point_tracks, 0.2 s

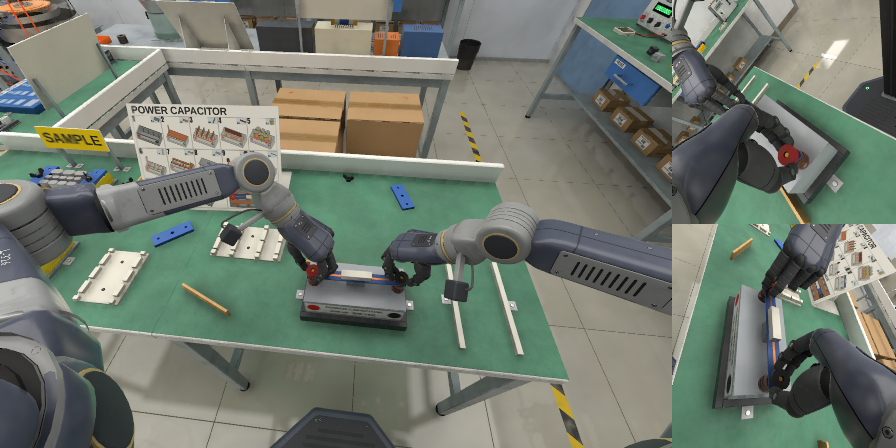R 136 109 584, 0 65 76, -84 -41 36, 21, tips 15 28 124, 24 64 125, 6 64 125, -10 40 61, -21 40 55. L -49 96 595, 0 64 77, -89 -35 30, 21, tips 15 -29 124, 24 -64 125, 7 -65 125, -10 -41 61, -21 -40 55. Base. Head 6 50. Camera 650, 0 -64 -77
0: (412.9, 241.0, 0.493)
1: (410.3, 280.7, 0.577)
2: (391.9, 271.2, 0.592)
3: (0.015, 0.028, 0.124)
4: (0.024, 0.064, 0.125)
5: (0.006, 0.064, 0.125)
6: (-0.010, 0.040, 0.061)
7: (-0.021, 0.040, 0.055)
10: (307.0, 234.0, 0.503)
11: (303.3, 265.1, 0.601)
12: (320.0, 272.7, 0.589)
13: (0.015, -0.029, 0.124)
14: (0.024, -0.064, 0.125)
15: (0.007, -0.065, 0.125)
16: (-0.010, -0.041, 0.061)
17: (-0.021, -0.040, 0.055)
base: (0.000, 0.000, 0.000)
head: (0.110, 0.874)

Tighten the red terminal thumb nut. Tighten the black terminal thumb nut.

0: (413.0, 241.5, 0.493)
1: (405.7, 280.6, 0.578)
2: (396.1, 272.2, 0.590)
3: (0.016, 0.045, 0.119)
4: (0.022, 0.053, 0.122)
5: (0.006, 0.056, 0.122)
6: (-0.010, 0.040, 0.059)
7: (-0.021, 0.040, 0.053)
10: (306.5, 233.8, 0.503)
11: (306.9, 265.2, 0.600)
12: (315.4, 272.5, 0.589)
13: (0.017, -0.052, 0.116)
14: (0.022, -0.053, 0.122)
15: (0.006, -0.053, 0.120)
16: (-0.010, -0.041, 0.058)
17: (-0.021, -0.040, 0.054)
